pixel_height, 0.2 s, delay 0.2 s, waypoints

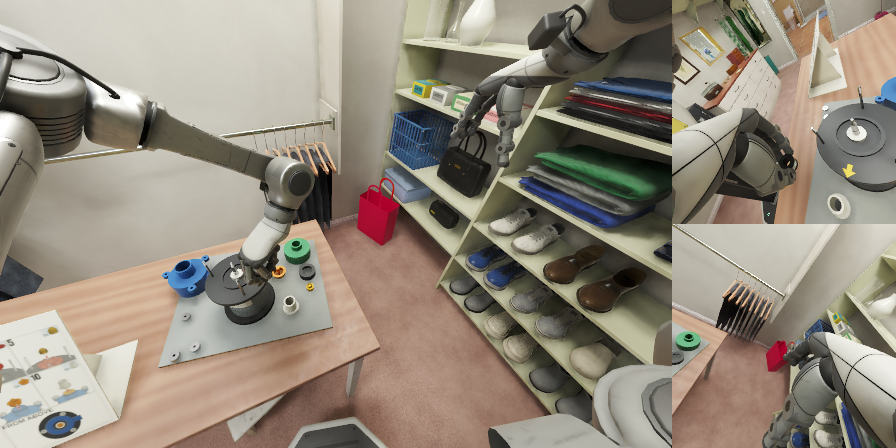R 259 172 400, 0 100 0, -13 0 99, 104, tips 9 -10 133, 25 112 135, 7 113 135, -11 113 131. L -166 444 313, 1 100 0, 59 -1 81, 16, tips 16 -34 133, 26 -67 135, 7 -66 135, -11 -46 60. Base. Camera 699, 0 68 73, 100 0 0

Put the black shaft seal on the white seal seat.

R477143527500500500500 L248262257499497501485t501480493i497510497m499510496r500500500 B500500500
